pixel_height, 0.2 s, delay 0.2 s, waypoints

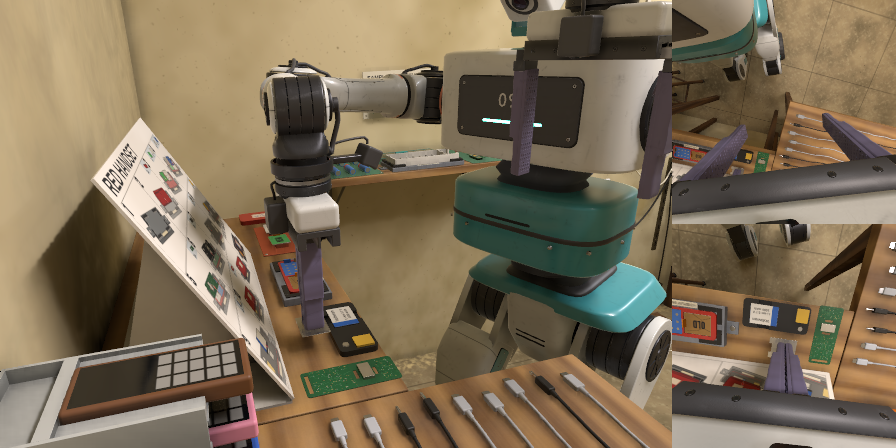R -42 316 538, 1 100 1, 27 1 -96, 1. L 259 139 519, 0 100 0, 62 0 -78, 128. Base. Camera 358, -1 34 94, 100 4 0

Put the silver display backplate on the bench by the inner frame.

R313338016499500501499 L577173219500500500500 B500500500
